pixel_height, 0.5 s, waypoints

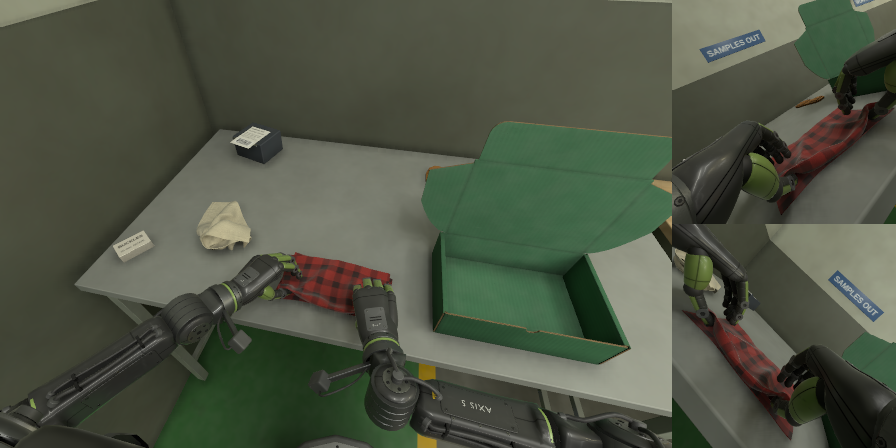R 58 567 304, 5 82 57, -12 -56 82, 22, tips 15 28 124, 21 65 125, 4 66 126, -13 66 122, -27 68 109. L -98 569 356, 46 81 35, -46 56 -69, 23, tips 15 -27 125, 21 -65 125, 4 -65 125, -13 -66 121, -27 -68 109. Base. Head 12 47. Camera 596, 0 73 68, 100 0 0

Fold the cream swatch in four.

R362300071489502499508t500496500i500504500m500504500r500504500l500504500 L285278068492502508507t500503499i500496500m500496500r500496500l500496500 B500500500
